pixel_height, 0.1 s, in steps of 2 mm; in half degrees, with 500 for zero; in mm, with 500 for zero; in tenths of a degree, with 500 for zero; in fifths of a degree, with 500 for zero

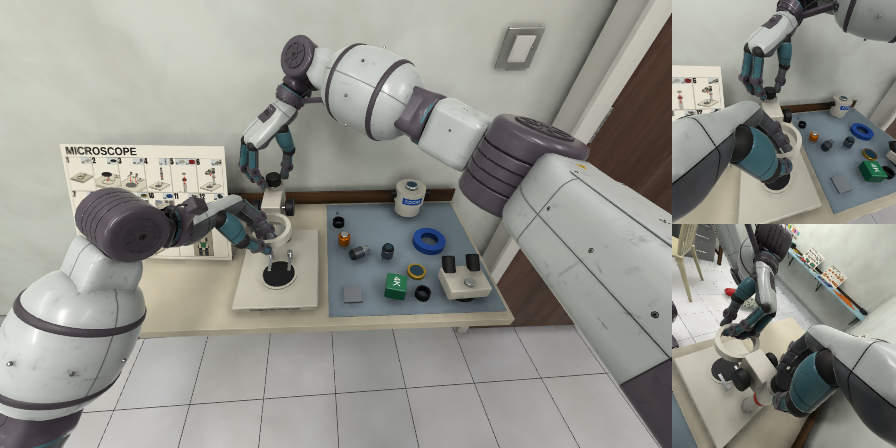R -151 383 582, -1 100 1, -87 0 -49, 35, tips 21 30 153, 34 86 155, 9 86 155. L -146 431 407, 57 82 3, 6 0 -100, 5, tips 21 -47 153, 33 -73 154, 9 -72 154. Base. Head -3 43. Camera 1352, 0 68 73, 100 0 0

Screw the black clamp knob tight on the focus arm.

R272175485498496499499t500500500i500500500m500500500 L264242460500500500495t501487496i499507497m499507497 B500500500
